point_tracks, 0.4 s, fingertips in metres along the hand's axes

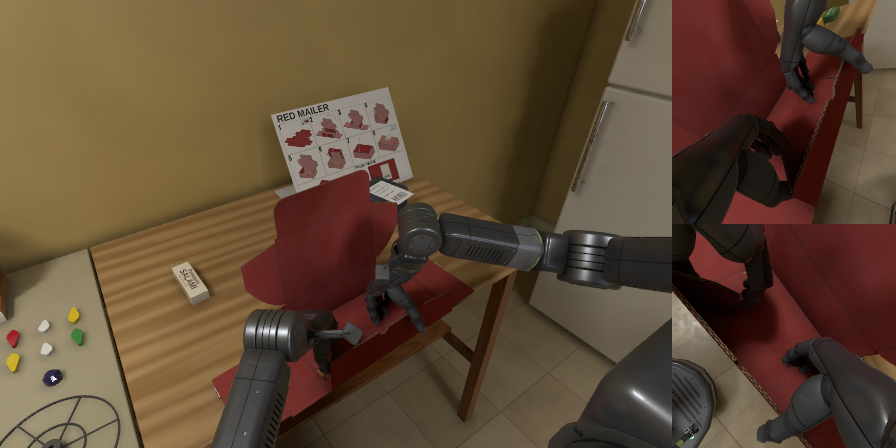R 121 193 804, 34 89 31, -71 3 70, 89, tips 16 -6 124, 21 95 126, 4 99 124, -13 95 121, -27 95 107. L -12 241 752, 22 79 58, -13 61 -78, 41, tips 16 -20 125, 21 -75 125, 4 -76 126, -13 -76 122, -27 -79 109. Base. Camera 1496, -2 -82 -57
0: (377.5, 268.8, 0.767)
1: (420.0, 324.8, 0.765)
2: (374.7, 317.2, 0.842)
3 thumb: (0.016, -0.006, 0.124)
4 index: (0.021, 0.095, 0.126)
5 middle: (0.004, 0.099, 0.124)
6 ring: (-0.013, 0.095, 0.121)
7 little: (-0.027, 0.095, 0.107)
10: (312.3, 310.7, 0.683)
11: (326.1, 368.6, 0.728)
12: (330.9, 340.2, 0.775)
13 thumb: (0.016, -0.020, 0.125)
14 index: (0.021, -0.075, 0.125)
15 middle: (0.004, -0.076, 0.126)
16 ring: (-0.013, -0.076, 0.122)
17 little: (-0.027, -0.079, 0.109)
base: (0.000, 0.000, 0.000)

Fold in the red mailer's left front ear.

0: (378.0, 273.9, 0.773)
1: (422.3, 328.8, 0.767)
2: (377.5, 322.7, 0.846)
3 thumb: (0.015, -0.005, 0.124)
4 index: (0.021, 0.098, 0.125)
5 middle: (0.004, 0.100, 0.125)
6 ring: (-0.013, 0.094, 0.121)
7 little: (-0.028, 0.096, 0.107)
10: (247.8, 330.9, 0.655)
11: (280.5, 385.6, 0.700)
12: (279.7, 355.0, 0.750)
13 thumb: (0.015, -0.018, 0.125)
14 index: (0.021, -0.075, 0.126)
16 ring: (-0.013, -0.077, 0.122)
17 little: (-0.027, -0.078, 0.109)
